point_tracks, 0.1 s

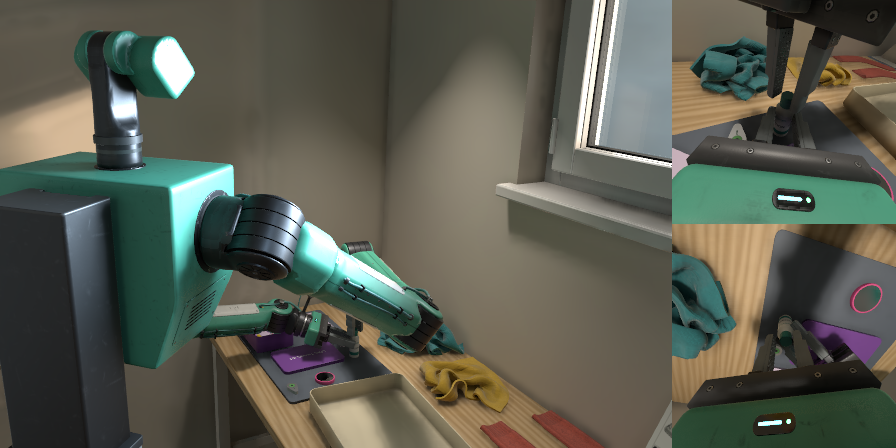R 51 280 1615, -2 96 29, -62 22 -76, 26. L 40 313 1622, 94 32 5, -5 29 -96, 25. Base. Camera 812, 2 -96 -28
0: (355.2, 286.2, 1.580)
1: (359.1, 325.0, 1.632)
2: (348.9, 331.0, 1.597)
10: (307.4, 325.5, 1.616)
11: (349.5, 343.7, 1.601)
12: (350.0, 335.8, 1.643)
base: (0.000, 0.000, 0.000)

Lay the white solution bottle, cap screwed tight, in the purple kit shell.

0: (355.3, 284.6, 1.579)
1: (359.8, 323.2, 1.633)
2: (348.2, 329.9, 1.594)
10: (307.4, 325.6, 1.616)
11: (349.5, 343.3, 1.604)
12: (349.9, 336.4, 1.641)
